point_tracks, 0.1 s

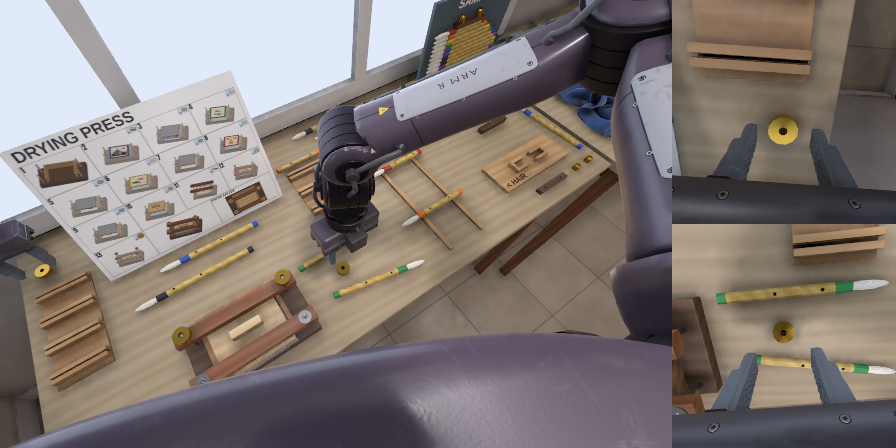R 16 51 639, 1 52 86, 84 -47 28, 49. L -638 91 690, 0 51 86, -85 45 -27, 49. Base. Head -12 59. Camera 1456, 0 -51 -86
0: (344.1, 216.5, 0.537)
1: (328.0, 258.0, 0.630)
2: (357.6, 240.7, 0.649)
10: (-19.7, 239.3, 0.587)
11: (15.1, 274.0, 0.681)
12: (51.1, 258.1, 0.700)
base: (0.000, 0.000, 0.000)
head: (-0.202, 1.030)

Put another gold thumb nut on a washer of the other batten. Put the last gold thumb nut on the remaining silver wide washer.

0: (343.6, 231.7, 0.579)
1: (328.3, 268.3, 0.672)
2: (356.0, 251.7, 0.691)
10: (-10.5, 243.6, 0.603)
11: (22.3, 276.9, 0.697)
12: (57.3, 261.2, 0.715)
base: (0.000, 0.000, 0.001)
head: (-0.199, 1.027)
